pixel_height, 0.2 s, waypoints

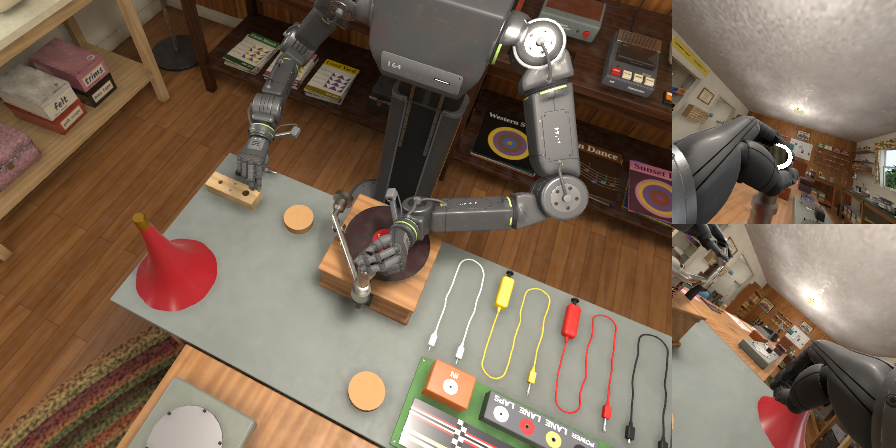R -169 840 614, -12 79 -60, -15 -61 -78, 0, tips 12 35 102, 20 40 105, 5 41 105, -9 35 51, -18 34 46. L 71 728 357, -89 9 -45, -31 62 72, 10, tips 13 -26 103, 19 -46 104, 7 -52 104, -9 -37 46, -19 -35 42. Base. Camera 989, 3 85 52, 100 -3 0

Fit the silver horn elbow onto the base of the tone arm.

R255186149500500500500t499503500i500501500m500500500r500500500l500500500 L361262259500500500490t498490497i500504499m498507497r500501501l500500500 B500500500
